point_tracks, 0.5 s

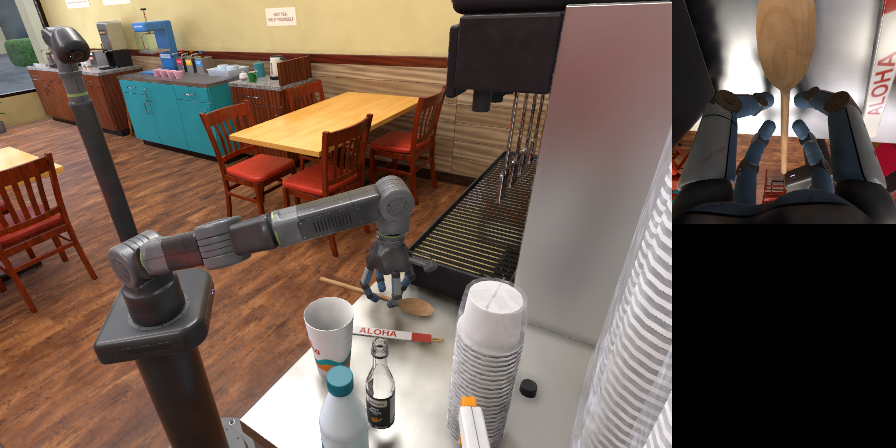R 118 163 950, 1 86 52, -97 14 -21, 37, tips 0 -27 147, 27 0 146, 0 26 146, -27 0 146. Camera 633, -6 -87 -49
0: (388.4, 250.8, 0.889)
1: (397.1, 291.0, 0.956)
2: (373.9, 295.4, 0.944)
3: (0.000, -0.027, 0.147)
4: (0.027, 0.000, 0.146)
5: (0.000, 0.026, 0.146)
6: (-0.027, 0.000, 0.146)

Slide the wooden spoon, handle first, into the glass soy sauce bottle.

0: (390.8, 254.0, 0.888)
1: (399.4, 294.1, 0.956)
2: (376.0, 298.3, 0.944)
5: (0.001, 0.026, 0.146)
